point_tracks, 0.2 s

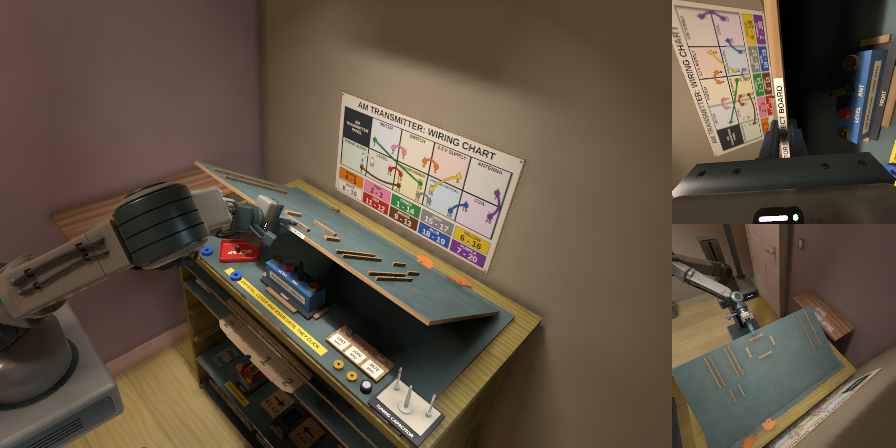R -115 5 1111, 58 12 80, -42 89 17, 11. Base. Camera 1700, 7 -83 -56
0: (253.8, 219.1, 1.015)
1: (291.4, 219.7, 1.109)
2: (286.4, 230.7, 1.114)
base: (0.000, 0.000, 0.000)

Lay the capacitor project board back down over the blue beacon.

0: (244.5, 243.5, 1.027)
1: (282.6, 239.8, 1.119)
2: (279.9, 246.9, 1.124)
